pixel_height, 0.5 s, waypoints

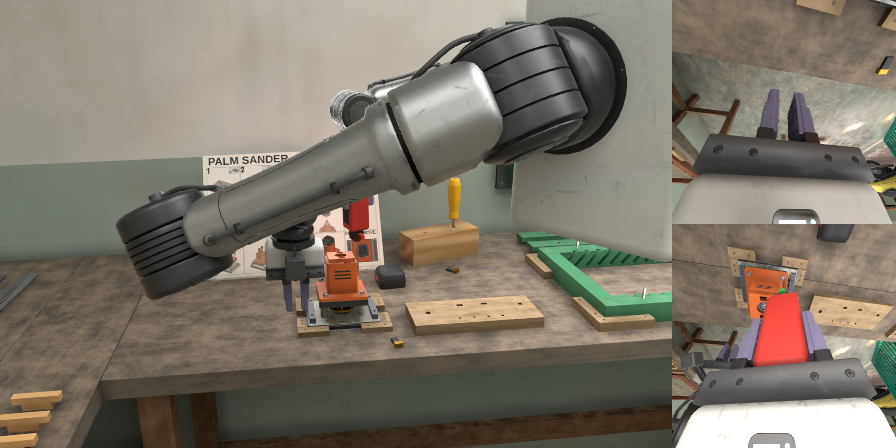R 30 331 1119, 1 100 1, 91 -1 41, 42. L -78 445 908, 0 100 0, 100 0 10, 15. Base. Camera 564, -1 32 95, 100 2 0

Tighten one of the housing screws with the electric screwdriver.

R355202225499500501490 L296300119 B500500500
